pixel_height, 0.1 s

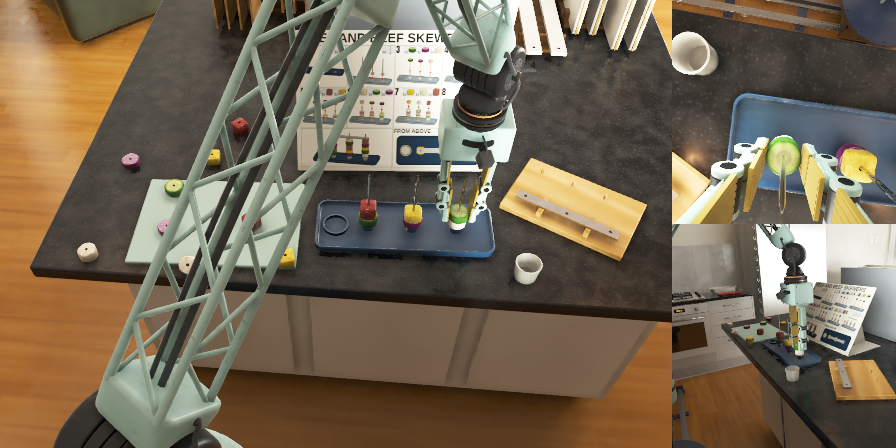R 236 942 843, 0 100 0, -100 0 5, 40. Camera 1018, -1 76 65, 100 1 0

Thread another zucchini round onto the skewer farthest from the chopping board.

R458207075500500500517
